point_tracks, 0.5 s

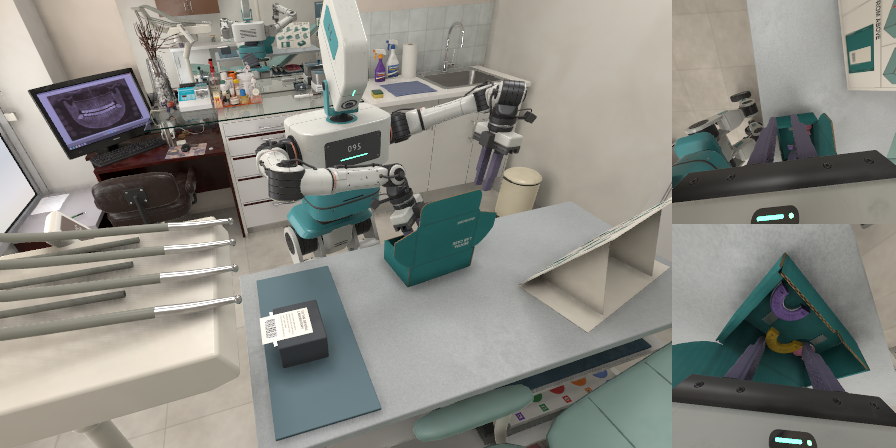R 268 85 1046, 45 84 29, 50 -51 70, 68. L 434 -119 1048, -4 83 56, 37 53 -76, 26. Base. Camera 742, -4 -82 -58
0: (410.1, 217.4, 1.011)
1: (420.9, 260.6, 1.015)
2: (430.6, 243.6, 1.077)
10: (493.6, 143.9, 0.982)
11: (487.3, 186.2, 1.031)
12: (476.5, 179.2, 1.066)
base: (0.000, 0.000, 0.000)

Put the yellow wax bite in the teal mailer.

0: (408.7, 228.0, 1.031)
1: (419.7, 269.9, 1.037)
2: (429.0, 253.1, 1.096)
10: (493.6, 143.9, 0.982)
11: (487.3, 186.1, 1.031)
12: (476.5, 179.2, 1.066)
